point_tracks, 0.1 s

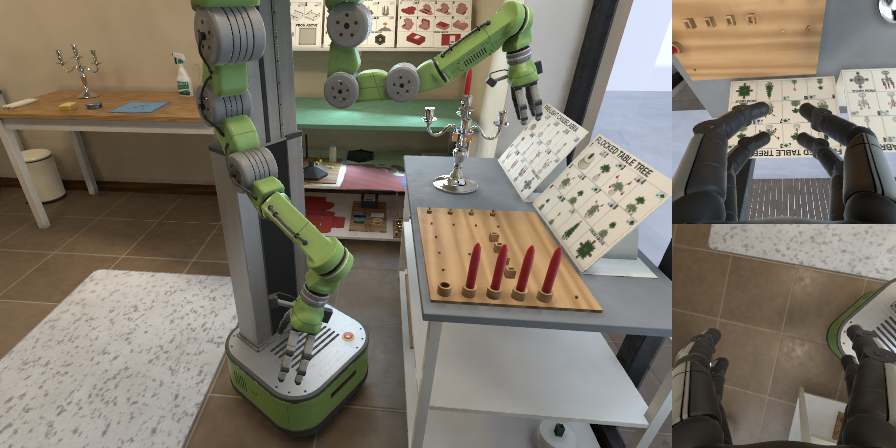R -105 290 913, -37 86 34, -14 -42 90, 126, tips 18 -74 147, 18 74 147, -18 74 147, -18 -74 147. L 536 -301 1121, 35 84 40, 19 -49 85, 30, tips 19 23 146, 18 -23 147, -18 -23 146, -18 23 146. Base. Camera 1379, -1 -87 -49
0: (306.9, 309.4, 0.872)
1: (289.8, 375.7, 0.848)
2: (287.4, 330.2, 0.979)
3: (0.018, -0.074, 0.147)
4: (0.018, 0.074, 0.147)
5: (-0.018, 0.074, 0.147)
6: (-0.018, -0.074, 0.147)
10: (520.5, 71.5, 1.073)
11: (525.7, 112.2, 1.143)
12: (529.7, 116.9, 1.100)
13: (0.019, 0.023, 0.146)
14: (0.018, -0.023, 0.147)
15: (-0.018, -0.023, 0.146)
16: (-0.018, 0.023, 0.146)
base: (0.000, 0.000, 0.000)

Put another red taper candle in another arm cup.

0: (306.9, 309.5, 0.872)
1: (289.7, 375.7, 0.848)
2: (287.4, 330.2, 0.979)
10: (518.0, 84.2, 1.043)
11: (523.1, 125.5, 1.113)
12: (527.3, 130.6, 1.070)
